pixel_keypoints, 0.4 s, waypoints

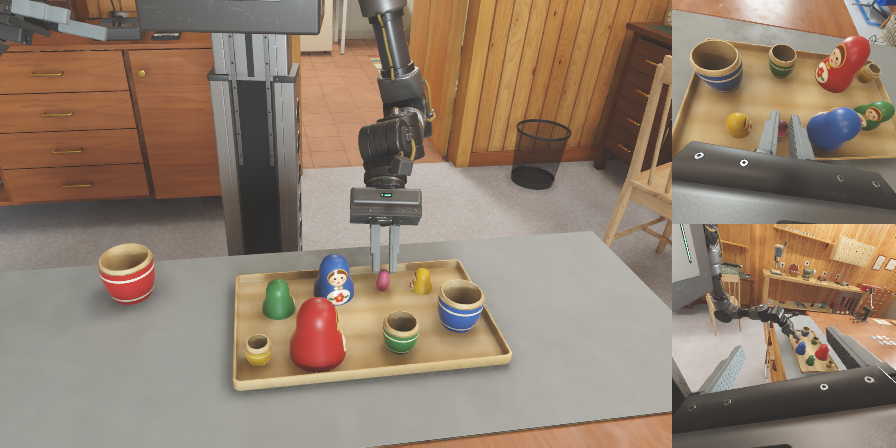R -383 -299 801, 98 20 3, -1 15 -99, 110. L 75 64 823, -4 95 -30, -100 -3 2, 15. Camera 1292, 2 -84 -54

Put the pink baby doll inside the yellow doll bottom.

R167177500 L548444494539553493556553493
